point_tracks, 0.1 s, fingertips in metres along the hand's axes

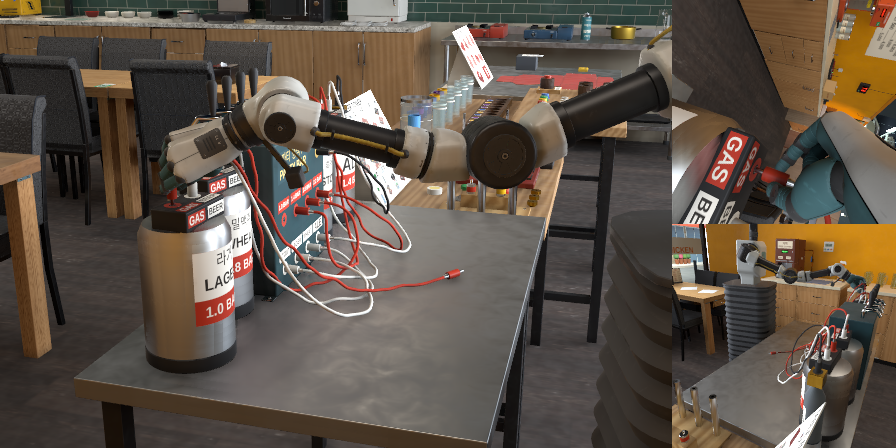R -249 -57 1306, -55 35 76, -70 30 -65, 4, tips 16 33 124, 16 59 125, 7 45 62, -10 43 56, -22 42 51. Base. Camera 630, 0 -95 -30
0: (206.2, 153.0, 1.215)
1: (178.5, 183.5, 1.314)
2: (165.7, 187.6, 1.298)
3 thumb: (0.016, 0.033, 0.124)
4 index: (0.016, 0.059, 0.125)
5 middle: (0.007, 0.045, 0.062)
6 ring: (-0.010, 0.043, 0.056)
7 little: (-0.022, 0.042, 0.051)
base: (0.000, 0.000, 0.000)

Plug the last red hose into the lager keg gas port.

0: (206.1, 153.4, 1.215)
1: (177.5, 184.2, 1.313)
2: (166.7, 187.7, 1.300)
3 thumb: (0.015, 0.042, 0.121)
4 index: (0.018, 0.050, 0.123)
5 middle: (0.007, 0.045, 0.063)
7 little: (-0.022, 0.042, 0.050)
